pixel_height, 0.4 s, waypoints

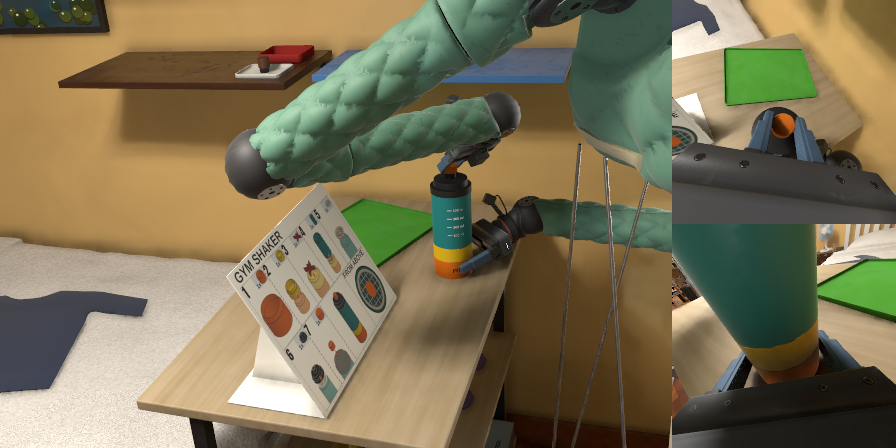R 190 862 1658, -89 29 -35, -36 0 93, 85. L 188 631 1656, -38 68 63, 86 0 52, 30. Base. Camera 889, -4 41 91, 100 9 0

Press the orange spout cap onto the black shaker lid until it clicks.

R454258027500498500490 L449166251500501500472 B500500500
